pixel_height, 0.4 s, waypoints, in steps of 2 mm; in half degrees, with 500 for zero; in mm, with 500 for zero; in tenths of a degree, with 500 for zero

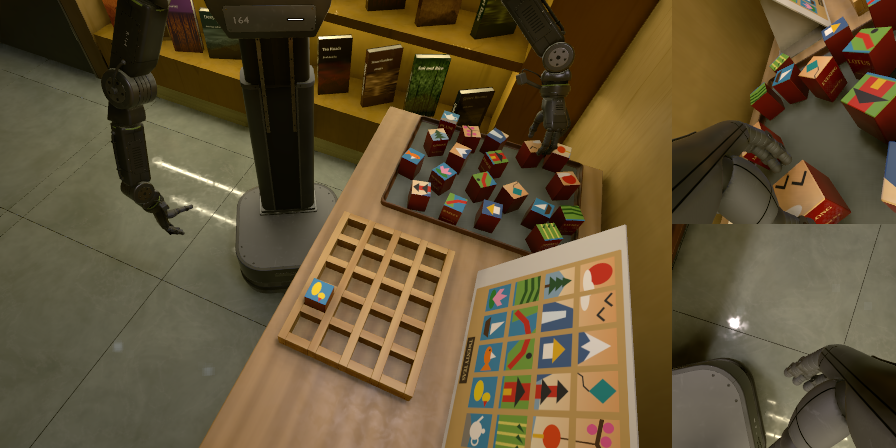R -445 1058 766, 63 61 48, -40 78 -48, 81, tips 13 -10 103, 18 89 104, 3 90 105, -11 90 102, -24 88 86. L 551 680 768, 0 100 0, -13 0 99, 51, tips 13 -7 105, 20 -71 106, 6 -71 106, -9 -34 55, -18 -33 50. Base. Camera 1608, 4 81 59, 100 -4 0

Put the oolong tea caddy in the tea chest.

R185219275500500500500t500500500i500500500r500500500 L534145458500500500500t500500500i500501500m500500500r500500500l501500499 B500500500
